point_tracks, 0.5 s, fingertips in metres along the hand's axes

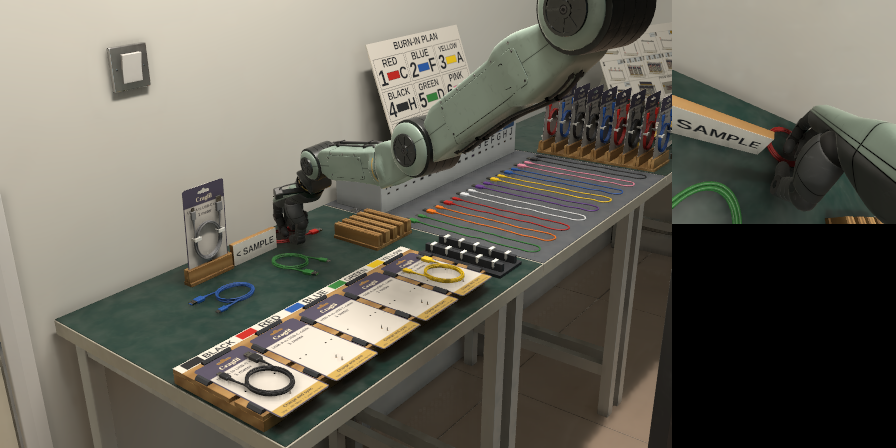R -105 38 1808, 1 91 41, -49 -35 80, 8, tips 22 37 128, 24 76 130, 8 52 90, -13 48 80. Base. Camera 679, -4 -93 -37
0: (287.9, 191.5, 1.759)
1: (292.5, 241.5, 1.797)
2: (287.3, 237.1, 1.819)
3 thumb: (0.022, 0.037, 0.128)
4 index: (0.024, 0.076, 0.130)
5 middle: (0.008, 0.052, 0.090)
6 ring: (-0.013, 0.048, 0.080)
base: (0.000, 0.000, 0.000)

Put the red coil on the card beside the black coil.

0: (288.4, 194.4, 1.761)
1: (292.5, 243.8, 1.801)
2: (288.2, 240.2, 1.819)
3 thumb: (0.022, 0.041, 0.128)
4 index: (0.024, 0.071, 0.130)
base: (0.000, 0.000, -0.001)
